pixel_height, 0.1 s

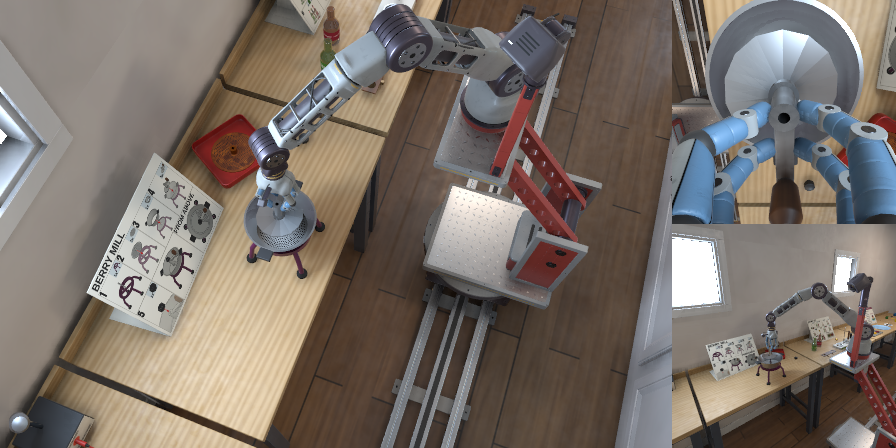R -185 1454 755, -1 100 -1, -95 -1 32, 18, tips 18 -16 146, 18 17 147, -18 14 146, -18 -14 146. Base. Camera 1703, -2 91 42, 100 2 0

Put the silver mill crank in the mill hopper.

R279199244500500500485t500521490i500471485m500472485r500528485 B500500500
